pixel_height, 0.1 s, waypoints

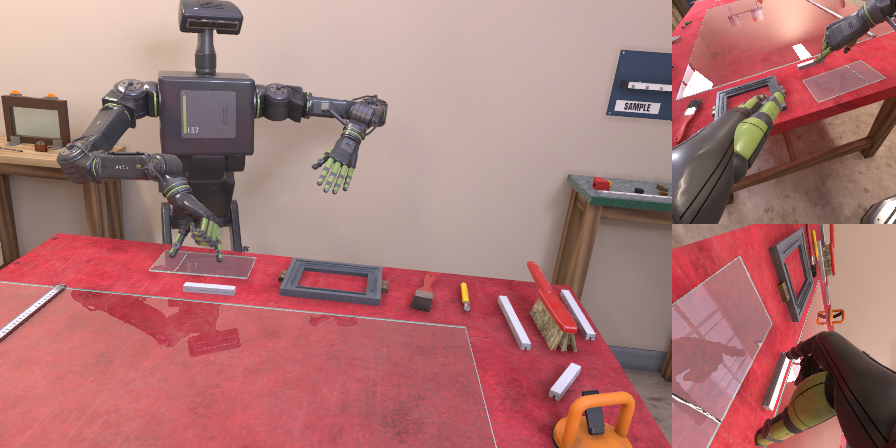R -281 537 1191, -4 81 -58, 100 0 -8, 65, tips 15 -8 124, 15 101 125, 6 44 74, -10 40 66, -22 40 59. L -8 441 1511, -42 91 3, 5 -1 100, 29, tips 55 -104 75, 27 -143 97, 5 -153 102, -18 -145 97, -40 -124 84. Base. Camera 593, 2 35 94, 100 -7 0

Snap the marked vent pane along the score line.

R194268023500500500499t500501500i500500500m500500500r500500499l500500500 L321181153500500500499t500500500i500499500m499500501r500500500l500500500 B500499500
